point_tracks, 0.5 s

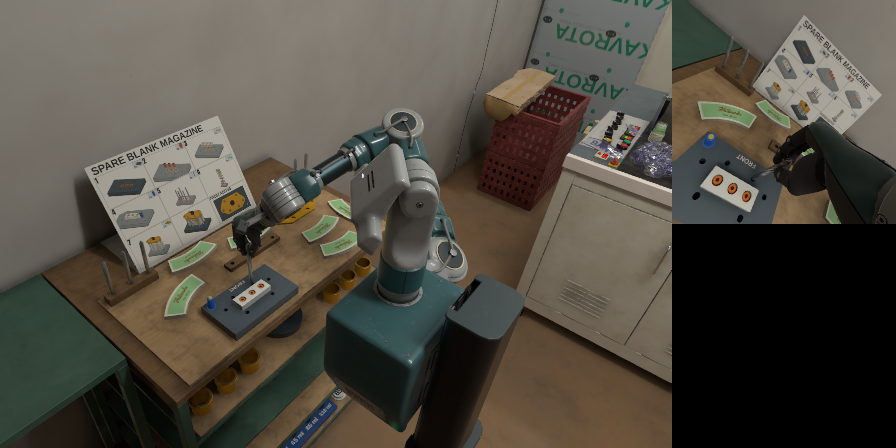R -210 64 1198, -5 79 61, -77 -42 48, 0, tips 15 39 124, 25 55 125, 6 52 125, -10 42 58, -22 41 52. Base. Camera 936, 5 -79 -61
0: (245.1, 209.7, 1.124)
1: (251.1, 251.4, 1.193)
2: (245.4, 247.7, 1.203)
3: (0.015, 0.039, 0.124)
4: (0.025, 0.055, 0.125)
5: (0.006, 0.052, 0.125)
6: (-0.010, 0.042, 0.058)
7: (-0.022, 0.041, 0.052)
base: (0.000, 0.000, 0.000)

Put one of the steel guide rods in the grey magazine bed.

0: (246.6, 213.0, 1.129)
1: (252.5, 254.4, 1.198)
2: (246.8, 250.7, 1.207)
3: (0.015, 0.046, 0.122)
4: (0.023, 0.049, 0.123)
6: (-0.011, 0.042, 0.057)
7: (-0.021, 0.040, 0.053)
